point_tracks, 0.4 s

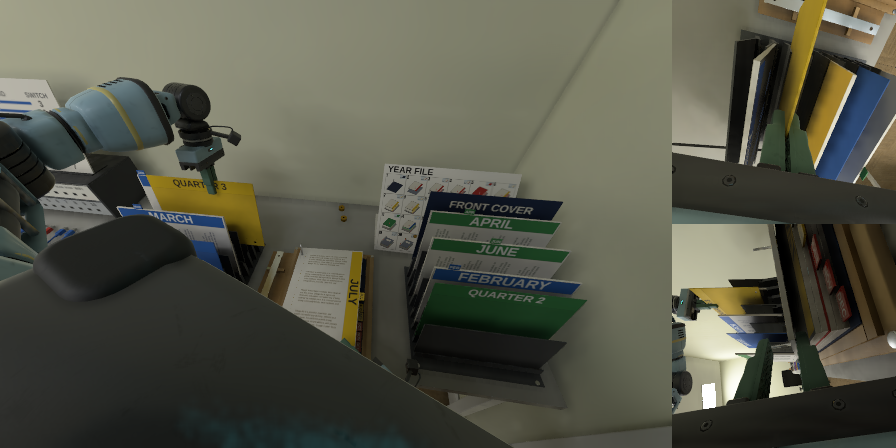R 23 295 571, -68 -46 57, 11 71 70, 24. L -327 -94 635, -3 81 58, -13 58 -81, 1. Base. Head 30 45. Camera 680, 0 -71 -71
0: (384.5, 389.5, 0.503)
1: (343.7, 343.1, 0.556)
2: (345.2, 349.5, 0.587)
10: (198.3, 142.2, 0.565)
11: (209.7, 189.6, 0.627)
12: (214.1, 185.9, 0.644)
base: (0.000, 0.000, 0.000)
head: (0.524, 0.787)

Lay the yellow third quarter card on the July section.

0: (397.0, 390.4, 0.462)
1: (350.7, 340.5, 0.509)
2: (353.8, 345.5, 0.548)
10: (243.5, 141.9, 0.549)
11: (251.2, 190.4, 0.611)
12: (254.4, 186.9, 0.627)
